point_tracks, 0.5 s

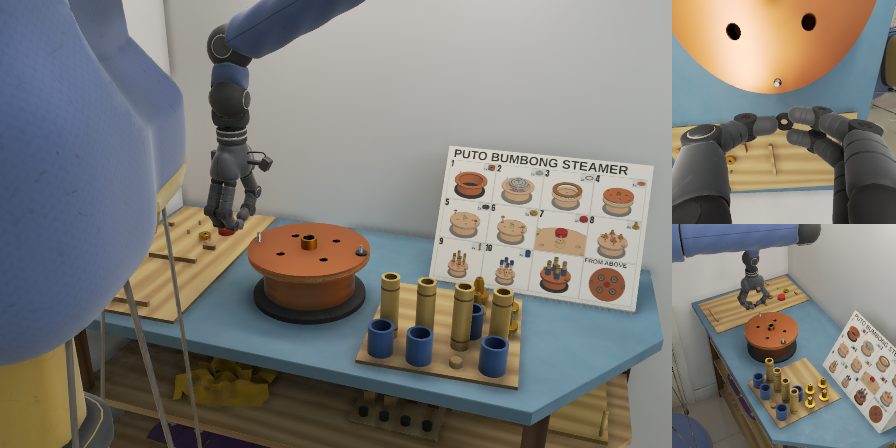R -206 0 1369, 0 92 40, -44 36 -82, 10, tips 0 -19 159, 15 14 160, -15 14 160. Base. Camera 696, 0 -92 -40
0: (232.9, 168.2, 1.320)
1: (240.3, 220.3, 1.381)
2: (232.1, 225.5, 1.356)
3: (0.000, -0.019, 0.159)
4: (0.015, 0.014, 0.160)
5: (-0.015, 0.014, 0.160)
base: (0.000, 0.000, 0.000)

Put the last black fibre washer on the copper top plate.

0: (244.3, 169.1, 1.324)
1: (250.0, 222.0, 1.380)
2: (245.6, 225.6, 1.363)
3: (0.000, -0.016, 0.157)
4: (0.015, 0.011, 0.159)
5: (-0.015, 0.011, 0.159)
